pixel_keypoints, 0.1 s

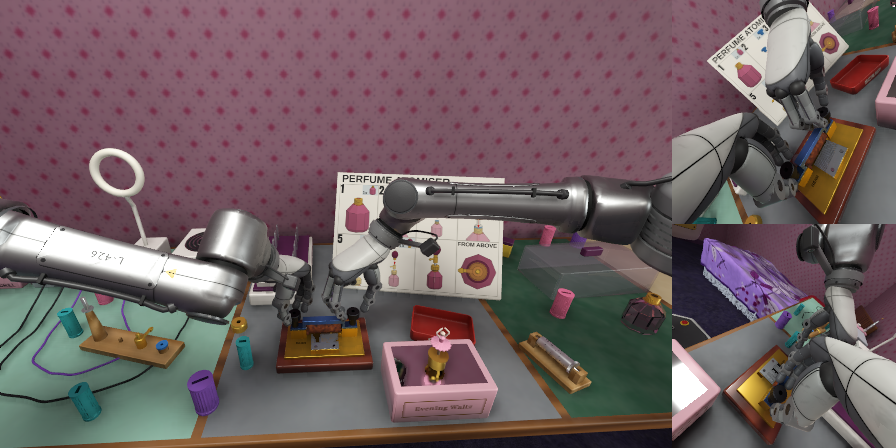R 33 164 588, 2 89 45, -97 13 -23, 29, tips 15 28 134, 26 73 135, 6 72 135, -11 46 62. L -80 167 581, -1 90 44, -42 40 -82, 27, tips 15 -28 134, 26 -71 135, 6 -71 135, -11 -46 60. Base. Camera 1300, 0 -90 -45

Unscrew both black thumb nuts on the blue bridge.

R518547499530626484502623514t500497499i500502500m500502500r500499506 L454549500446638506468618496t500501500i500498500m500498500r500502506 B500500500
